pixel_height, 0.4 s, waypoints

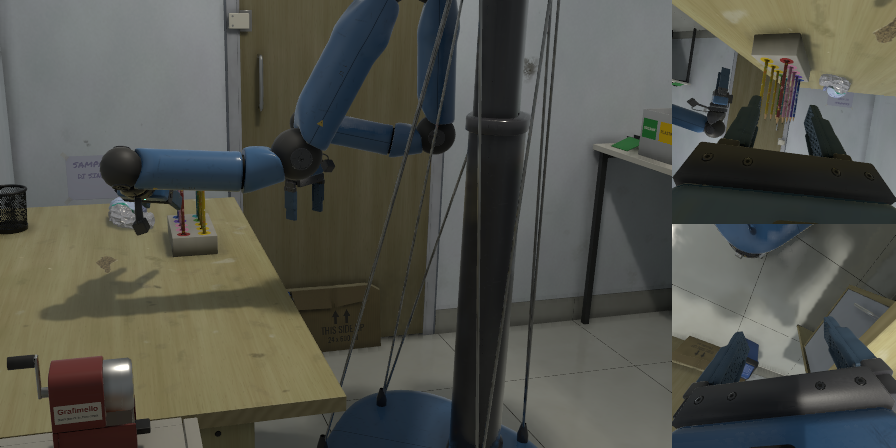R -71 535 1923, 0 100 0, -60 0 -80, 94. L -353 421 1572, 12 50 86, -99 0 14, 55. Base. Camera 576, 0 28 96, 100 -1 0

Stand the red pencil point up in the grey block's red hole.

done
